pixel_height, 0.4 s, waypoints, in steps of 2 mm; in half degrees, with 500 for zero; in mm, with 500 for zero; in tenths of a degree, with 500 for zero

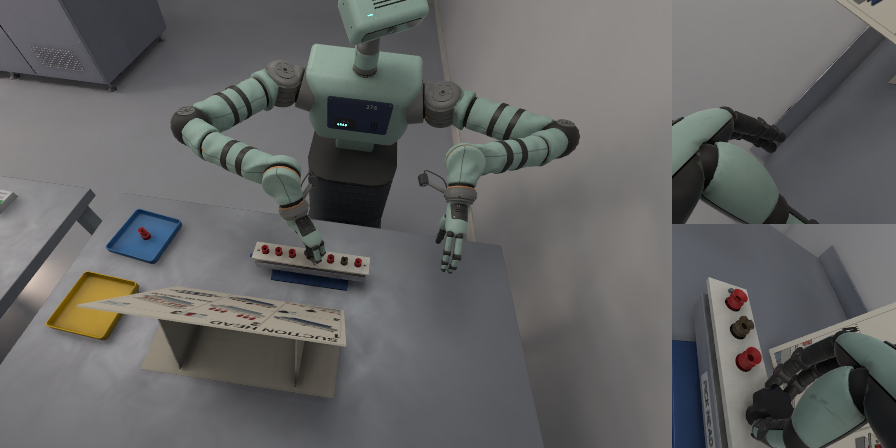R -21 653 383, 0 100 0, 56 0 -83, 23, tips 13 20 104, 21 55 105, 5 56 105. L 269 580 347, -6 93 -37, 11 37 92, 81, tips 13 10 103, 20 -89 104, 5 -89 105. Base. Camera 1611, 5 81 58, 100 -6 0

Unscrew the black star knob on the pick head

R311251479500495499501t500499500i500501500m500501500 L442252515500500500500t500500500i499500500m500500500 B500500500
